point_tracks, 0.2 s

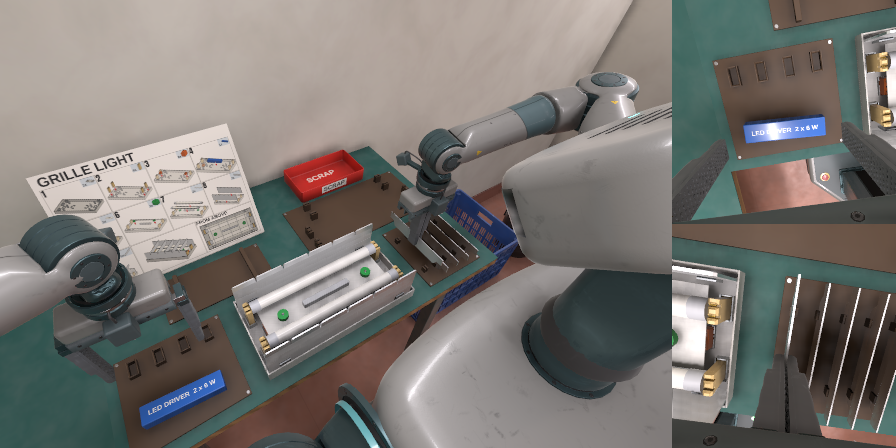R 198 35 867, -3 68 73, 84 -37 39, 1. L -296 208 567, -3 68 73, 86 -35 36, 128. Base. Camera 734, 3 -68 -73
0: (424.7, 202.1, 0.780)
1: (410.8, 238.6, 0.863)
2: (417.1, 235.3, 0.871)
10: (123.7, 314.9, 0.478)
11: (199.6, 329.4, 0.593)
12: (104.2, 373.5, 0.540)
base: (0.000, 0.000, 0.000)

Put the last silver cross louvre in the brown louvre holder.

0: (423.5, 209.9, 0.802)
1: (410.3, 244.5, 0.886)
2: (416.2, 241.4, 0.894)
10: (123.4, 315.2, 0.478)
11: (199.4, 329.6, 0.593)
12: (104.0, 373.7, 0.539)
